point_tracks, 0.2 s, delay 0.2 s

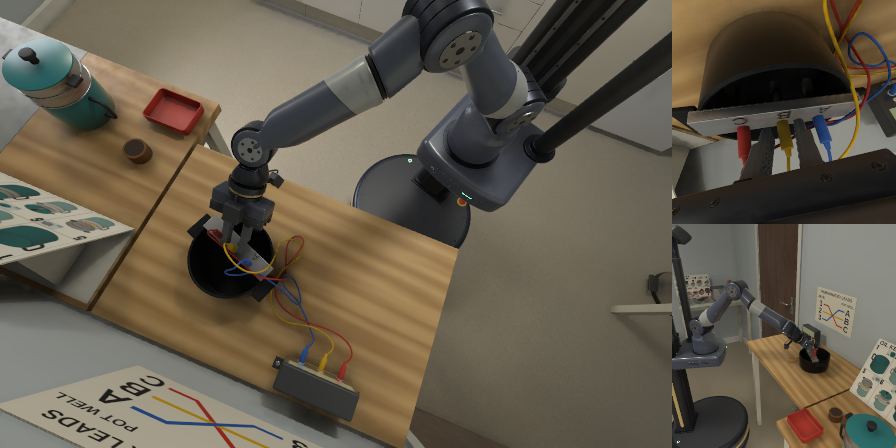R -214 41 635, -33 81 49, 91 41 -5, 26. Base. Camera 751, 7 -29 -95
0: (244.2, 193.7, 0.577)
1: (223.8, 237.9, 0.636)
2: (243.2, 246.9, 0.634)
base: (0.000, 0.000, 0.000)

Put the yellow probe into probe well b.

0: (247.6, 174.3, 0.554)
1: (226.1, 222.1, 0.614)
2: (246.3, 231.3, 0.611)
